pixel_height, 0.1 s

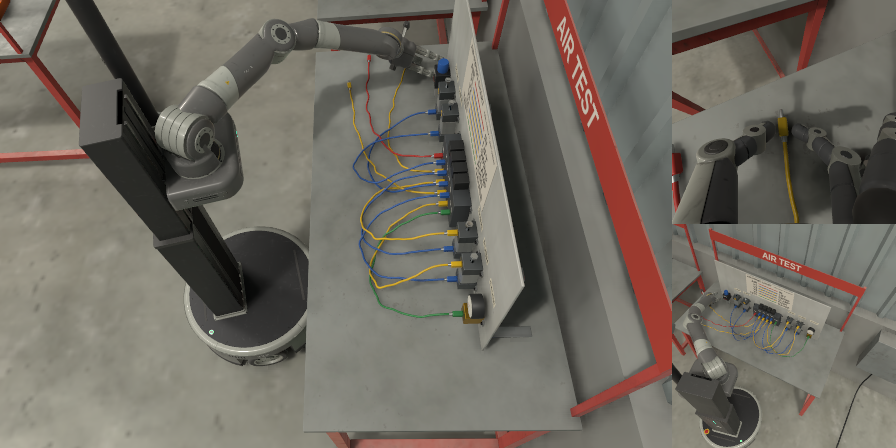R 161 1341 1470, 32 76 57, 87 1 -50, 21, tips 0 -23 176, 30 125 157, 0 21 178, -30 123 158. Base. Camera 1368, -7 87 49, 100 8 0

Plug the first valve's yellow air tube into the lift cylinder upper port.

R407059020500500500501t500500500i500500500m500500500r500502499
